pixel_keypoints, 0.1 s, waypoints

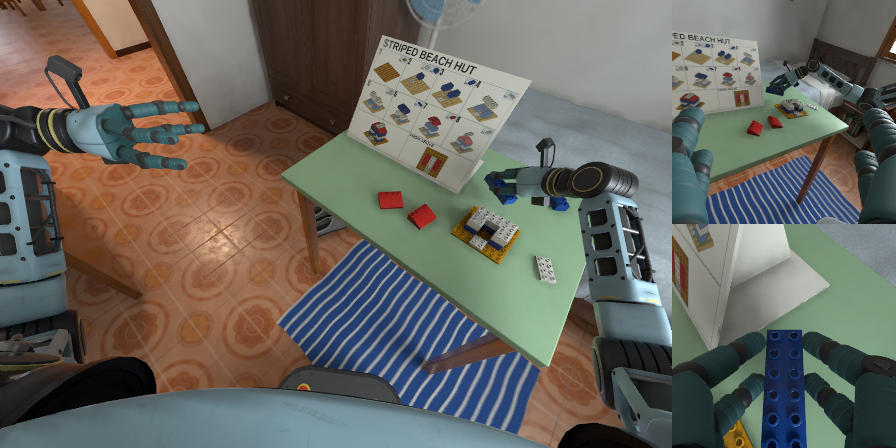R 438 -116 656, -15 -20 97, 98 -17 11, 25, tips 19 -21 131, 19 21 131, -19 23 132, -19 -22 132. L -233 -140 382, 98 -6 20, 20 66 -73, 112, tips 19 66 131, 19 -66 131, -19 -66 131, -19 66 131. Base. Camera 1260, 0 -58 -81

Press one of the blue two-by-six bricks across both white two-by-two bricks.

R726447396661450403672442412t500500500i500500500m500496499r500504499 L256361500 B500500500
